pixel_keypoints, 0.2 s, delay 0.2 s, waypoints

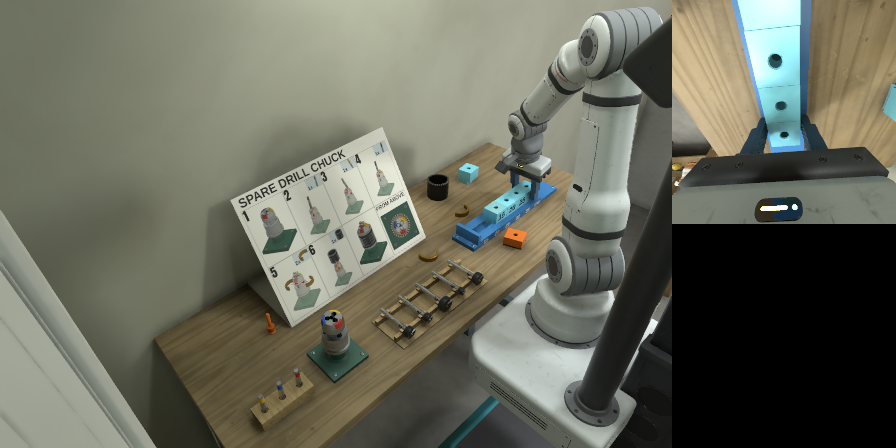R 505 -89 1262, 25 67 70, -63 -43 64, 45. Base. Camera 1690, -9 -78 -61

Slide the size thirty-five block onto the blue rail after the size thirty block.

R688398502698457500675441504
